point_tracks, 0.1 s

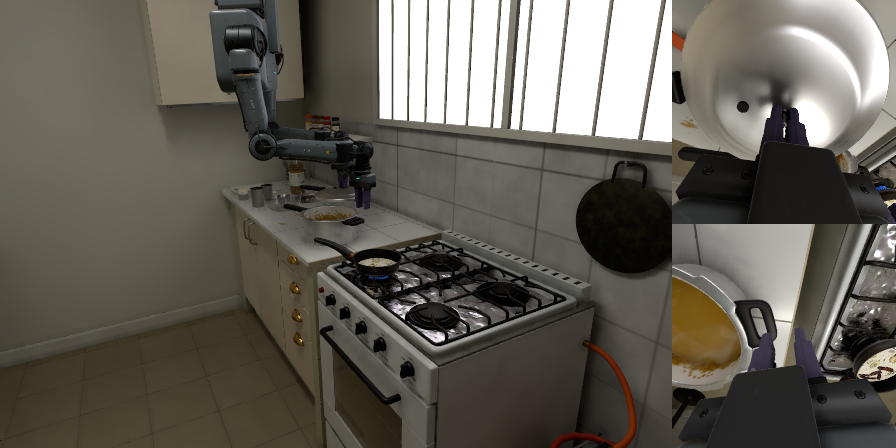R 104 -72 1666, 4 95 30, 72 18 -67, 26. L 33 -177 1974, 6 95 30, 75 15 -64, 8. Base. Camera 607, -4 -95 -30
0: (361.3, 173.2, 1.631)
1: (357.5, 203.2, 1.682)
2: (366.7, 205.0, 1.651)
10: (340.8, 157.8, 1.939)
11: (344.6, 184.4, 1.965)
12: (340.0, 183.8, 1.983)
base: (0.000, 0.000, 0.000)

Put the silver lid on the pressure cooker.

0: (361.4, 173.2, 1.630)
1: (357.5, 203.2, 1.682)
2: (366.8, 205.0, 1.651)
10: (336.8, 159.2, 1.894)
11: (340.5, 186.3, 1.923)
12: (336.7, 186.0, 1.934)
